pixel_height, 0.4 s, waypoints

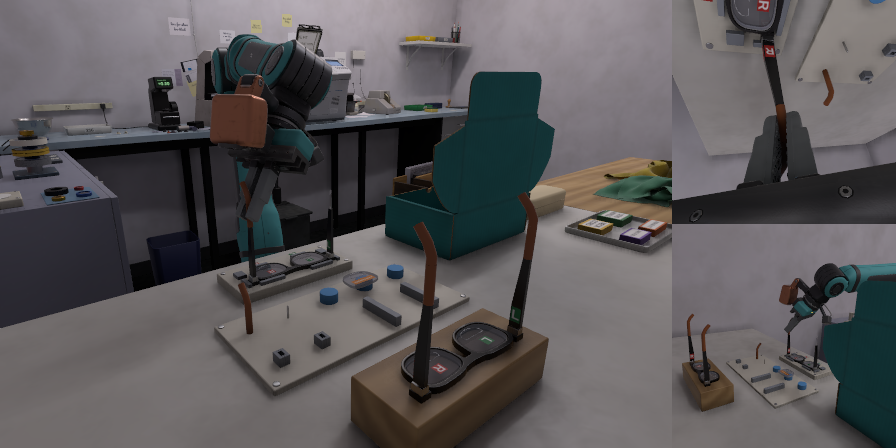R -121 175 578, -28 79 -55, 89 -1 -47, 7. Camera 304, 0 32 95, 100 0 0

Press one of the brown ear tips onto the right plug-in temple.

R248223111501500500493
